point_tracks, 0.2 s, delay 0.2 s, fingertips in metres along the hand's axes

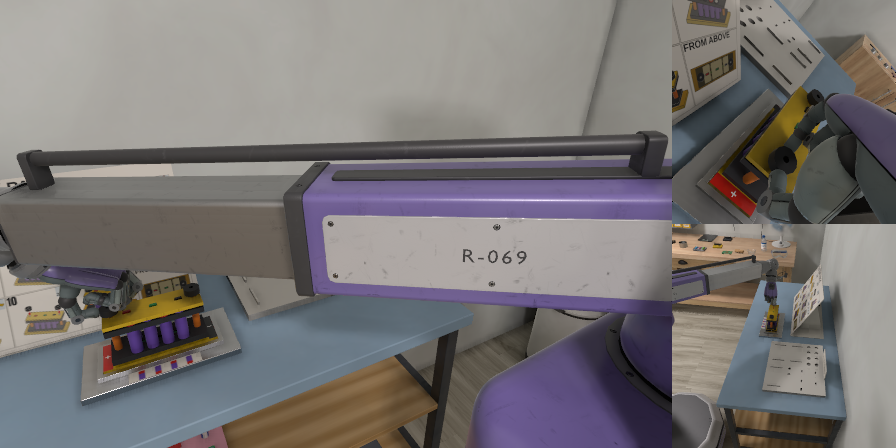R -351 143 624, 0 91 42, 82 -24 52, 6, tips 19 29 104, 18 66 106, 7 33 70, -7 28 64, -17 31 56. Base. Camera 1317, 0 -91 -42
0: (89.6, 246.7, 0.573)
1: (99.9, 318.0, 0.617)
2: (118.4, 312.0, 0.631)
3 thumb: (0.019, 0.029, 0.104)
4 index: (0.018, 0.066, 0.106)
5 middle: (0.007, 0.033, 0.070)
6 ring: (-0.007, 0.028, 0.064)
7 little: (-0.017, 0.031, 0.056)
base: (0.000, 0.000, 0.000)

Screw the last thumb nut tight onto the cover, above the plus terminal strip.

0: (91.8, 246.1, 0.576)
1: (104.4, 321.2, 0.611)
2: (117.8, 307.2, 0.642)
3 thumb: (0.018, 0.023, 0.105)
4 index: (0.017, 0.073, 0.106)
5 middle: (0.007, 0.034, 0.077)
6 ring: (-0.008, 0.028, 0.067)
7 little: (-0.017, 0.031, 0.060)
